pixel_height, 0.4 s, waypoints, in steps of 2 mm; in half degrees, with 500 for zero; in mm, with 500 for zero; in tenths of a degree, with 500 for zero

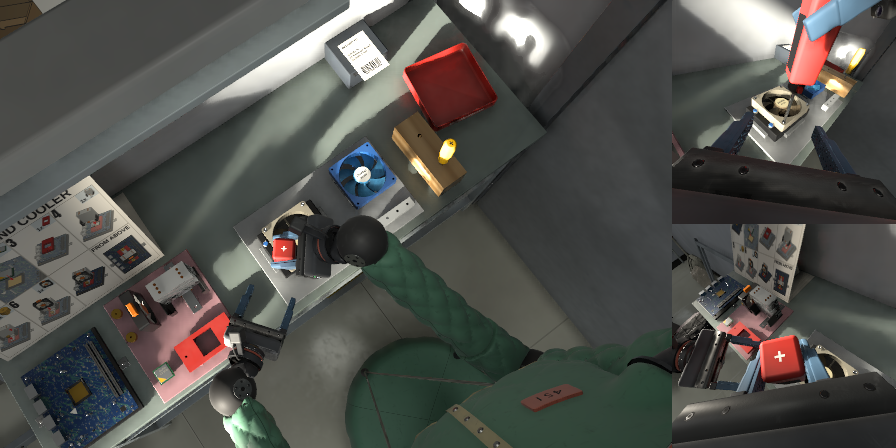R -105 1083 197, -74 67 3, 5 0 100, 42. L -131 1186 117, 28 38 88, 95 0 -30, 81. Base. Camera 2135, 0 97 23, 100 0 0

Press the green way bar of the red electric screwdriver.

R279252523501499499490 L270297474 B500501500
